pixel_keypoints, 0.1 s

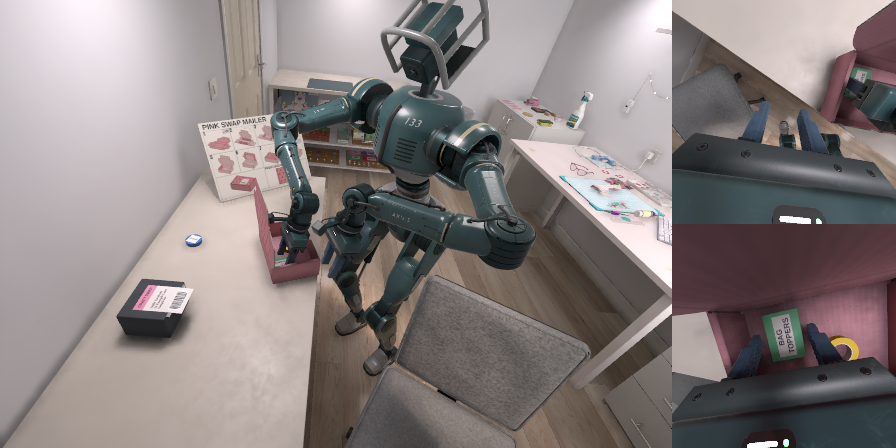R -162 109 983, -37 80 47, -38 -59 71, 63. L -17 109 811, -34 80 50, -35 -60 72, 40. Base. Camera 1551, 10 -79 -61

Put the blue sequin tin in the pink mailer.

R461482476452545473444516482 L509507500 B500500500
